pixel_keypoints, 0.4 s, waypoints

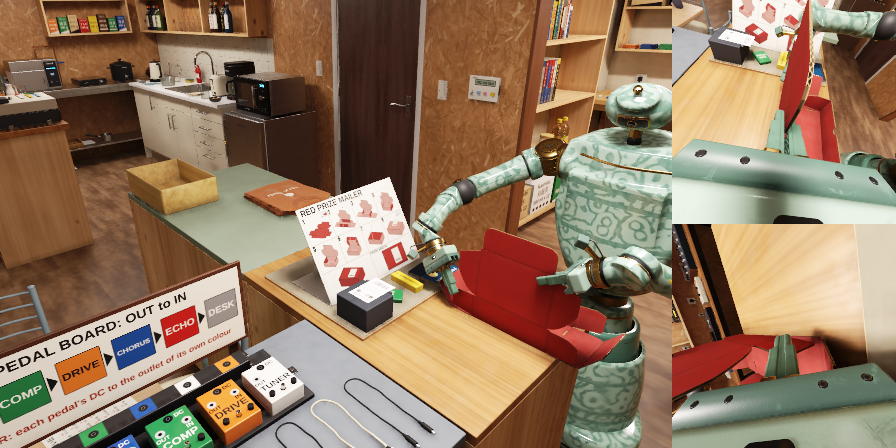R 342 193 1373, 30 89 -35, -44 45 77, 0. L 506 136 1145, -56 21 80, 75 -29 60, 3. Base. Camera 814, -2 -91 -42

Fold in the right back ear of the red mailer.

R620533499628592508621594513 L754576502706583500704586504 B500500500
